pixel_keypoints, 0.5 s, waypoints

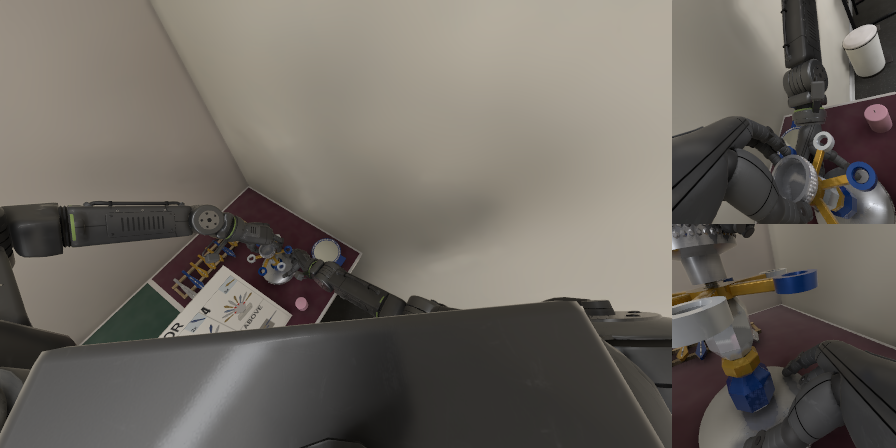R -176 141 786, -76 42 50, -16 -86 48, 49, tips 18 -2 105, 16 81 106, 6 38 53, -8 36 47, -18 35 43. L -200 74 656, 0 48 88, -99 12 -7, 47, tips 13 -9 105, 20 -71 106, 5 -67 105, -8 -33 56, -18 -32 50. Base. Head -5 61. Camera 782, 0 -49 -87

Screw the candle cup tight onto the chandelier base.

R473541505450570509449549500t496516501i498485501r500499500l500500500 L418509499425528516438546482t500501500i500508500m501503500r500500500l500500499 B500500500
